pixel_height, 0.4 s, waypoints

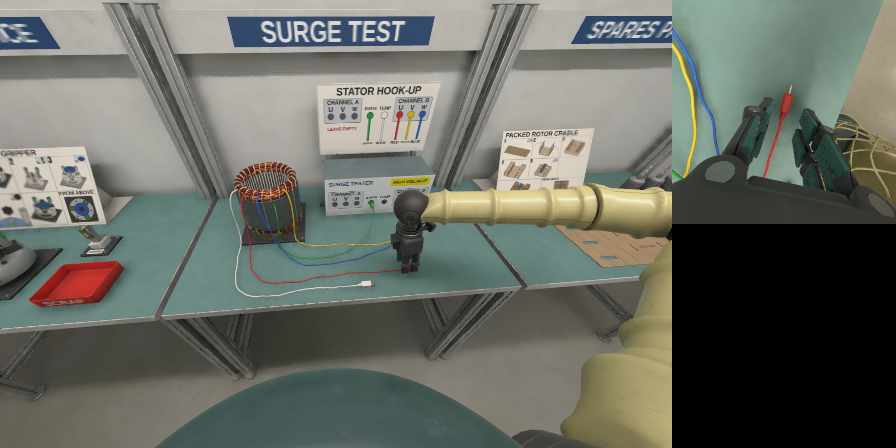R 227 580 442, 17 99 2, 8 0 -100, 36. Camera 629, 0 68 73, 100 0 0

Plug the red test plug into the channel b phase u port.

R404266021500501500500
